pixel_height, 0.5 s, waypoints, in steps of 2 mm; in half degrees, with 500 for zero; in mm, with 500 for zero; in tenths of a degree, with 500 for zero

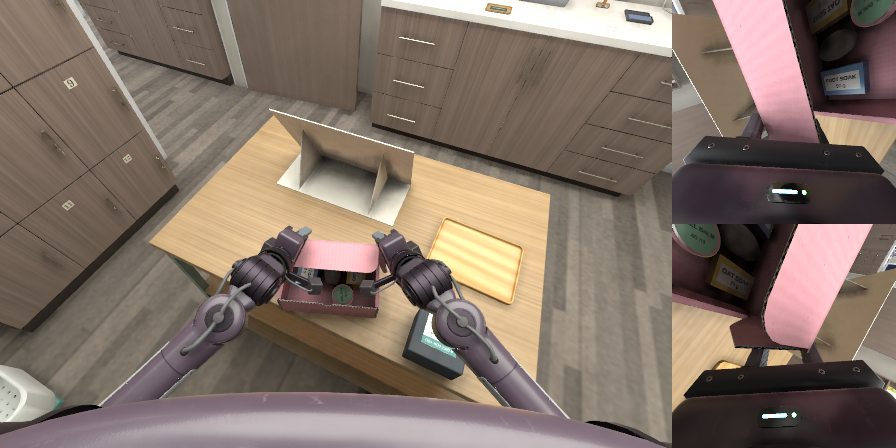R 106 596 364, -21 62 75, -44 -75 50, 39. L -81 587 367, 25 61 75, -44 76 -48, 48. Base. Camera 1563, 0 82 58, 100 0 0

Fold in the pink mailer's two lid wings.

R380232490477506495540 L299227488475512511530 B500500500
